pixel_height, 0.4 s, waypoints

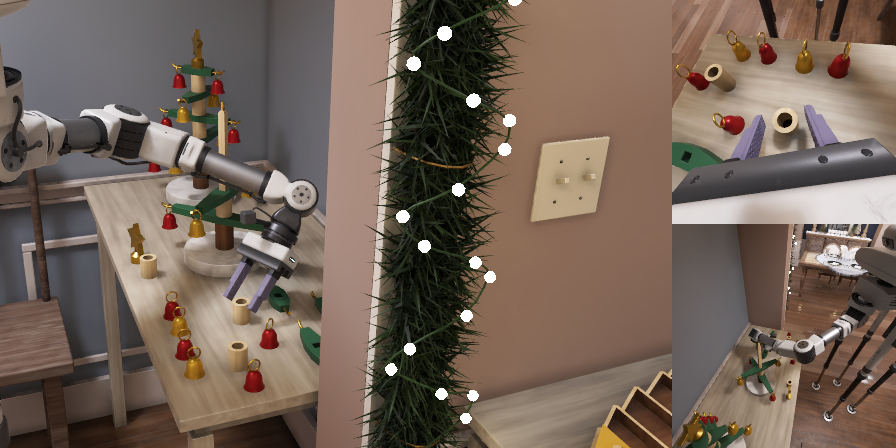R -143 753 1317, -45 72 -53, -75 1 66, 56. Base. Camera 800, 2 41 91, 100 -4 0

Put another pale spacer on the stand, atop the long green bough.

R241307026500500500500 B500500500
